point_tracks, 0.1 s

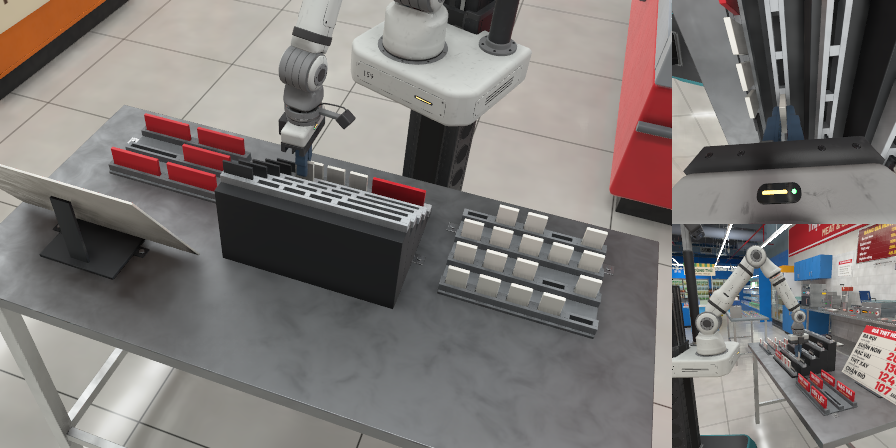R -64 -112 1352, -3 72 70, -34 65 -68, 7. Base. Camera 957, 3 -71 -70
0: (302.5, 116.3, 1.268)
1: (305.4, 162.4, 1.361)
2: (300.2, 170.5, 1.343)
base: (0.000, 0.000, 0.000)

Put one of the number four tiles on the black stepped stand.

0: (302.5, 119.1, 1.273)
1: (304.7, 165.9, 1.363)
2: (300.8, 172.0, 1.349)
